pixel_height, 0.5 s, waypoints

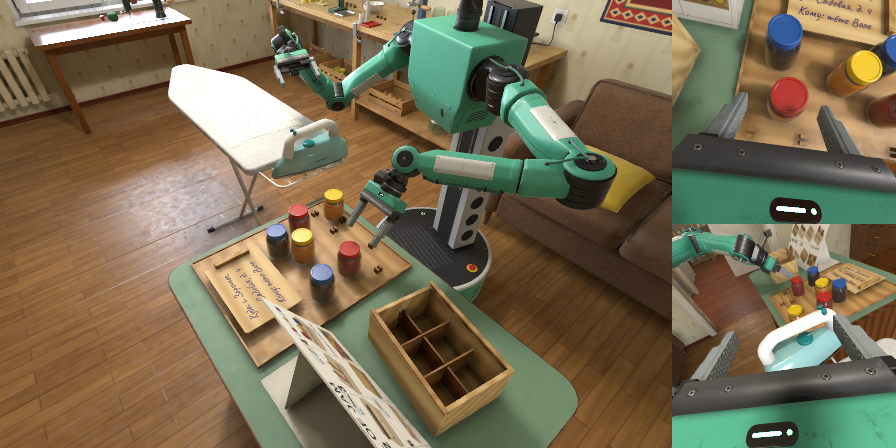R -120 479 1246, 32 28 -91, -95 10 -31, 110. L 65 662 706, -53 75 -41, -61 0 79, 82. Base. Camera 803, 0 67 74, 100 1 0

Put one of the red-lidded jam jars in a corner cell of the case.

R300078325500500500500 L359229137500500500500 B500499500
